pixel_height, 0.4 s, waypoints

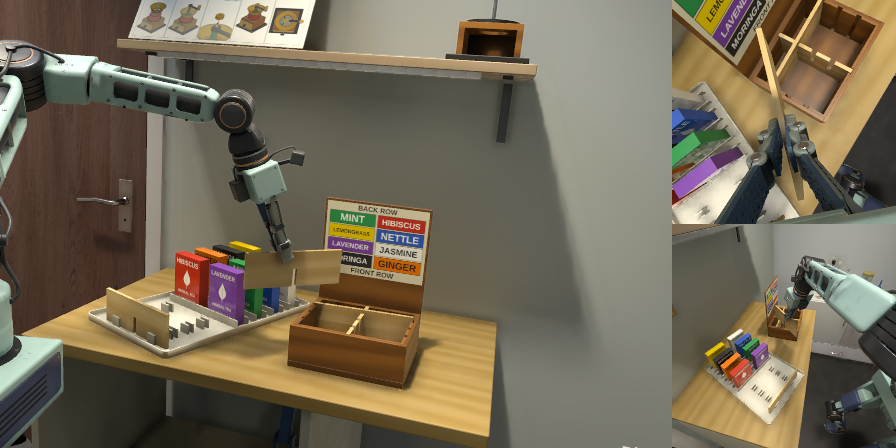R -78 296 1107, 33 92 20, 48 1 -88, 6. Base. Camera 503, 2 21 98, 100 -8 0

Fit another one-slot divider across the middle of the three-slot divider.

R314260194499552500494 B500500500
